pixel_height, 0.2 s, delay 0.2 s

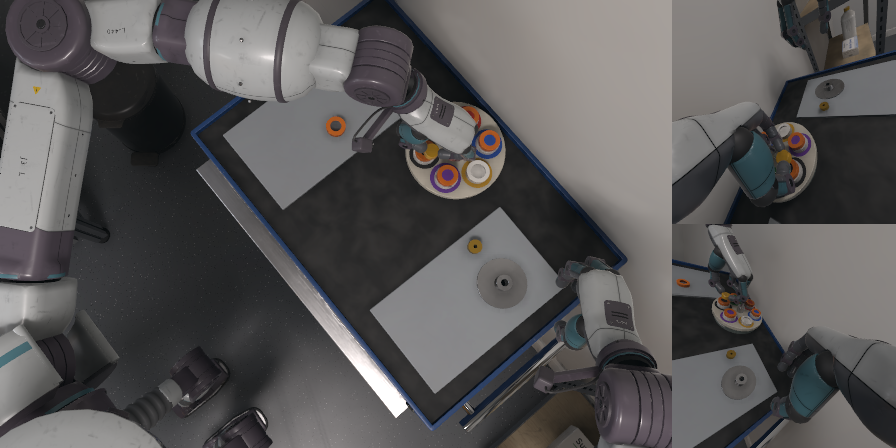R 346 887 26, 0 100 1, 27 -1 96, 46, tips 21 25 153, 34 92 155, 9 91 155. L 162 956 288, 0 100 0, -97 -1 23, 8, tips 24 -37 133, 27 -76 136, 9 -56 79. Base. Camera 1042, 0 99 17, 100 0 0

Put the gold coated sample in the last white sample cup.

R567305155500500500501t500500500i500500500m500500500 L475162079500517499492t501486494i502515493m500500500 B500500500
